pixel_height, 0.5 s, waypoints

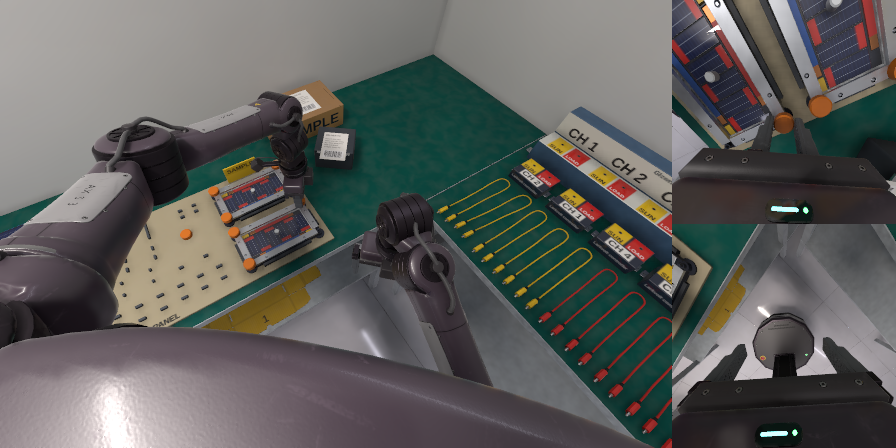R 102 579 235, 0 100 0, 98 0 -21, 110. L -103 674 498, 0 100 0, 2 0 100, 29. Camera 721, 0 85 52, 100 0 0

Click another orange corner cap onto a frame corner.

R384272142500500500500 L298198045501499500515
